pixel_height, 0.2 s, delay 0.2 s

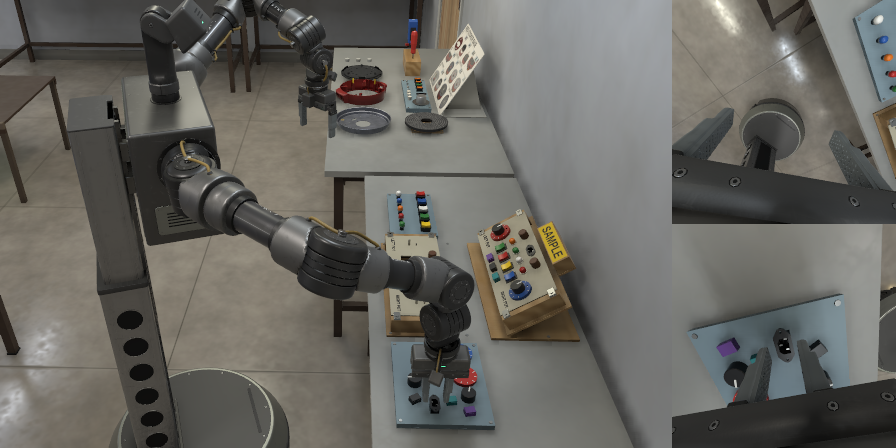R 208 1013 920, 1 100 0, -100 1 3, 31. L -52 801 1764, 0 100 0, 71 0 -70, 110. Camera 1069, 0 54 84, 100 0 0

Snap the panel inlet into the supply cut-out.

R434398043 L316126269
